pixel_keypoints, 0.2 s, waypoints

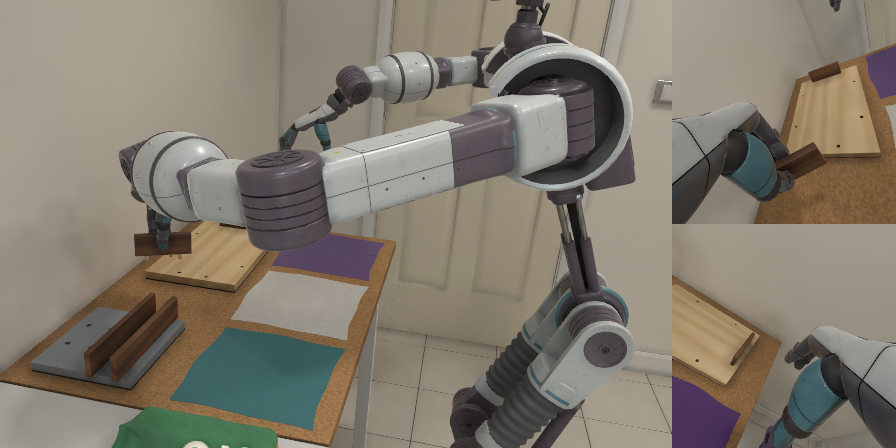R -82 -187 1787, -6 93 35, -97 -14 19, 119, tips 21 -14 152, 30 130 154, 6 130 155. L -380 35 1348, -7 90 42, 31 42 -85, 7, tips 20 -43 153, 30 -69 155, 5 -71 154. Base. Camera 697, 6 -93 -36

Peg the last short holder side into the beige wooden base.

R473341500t500500500i500500500m500500500 L332441521336518523336512519t503482494i499513495m500505497 B500500500
